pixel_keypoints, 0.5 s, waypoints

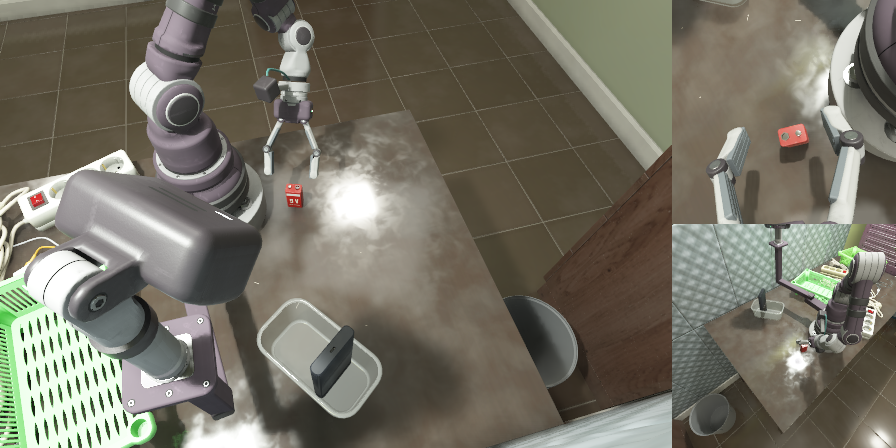R -69 -86 668, -7 95 31, -99 -9 7, 58. Camera 1363, 0 -53 -85

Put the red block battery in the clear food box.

R460335567480448565435443563
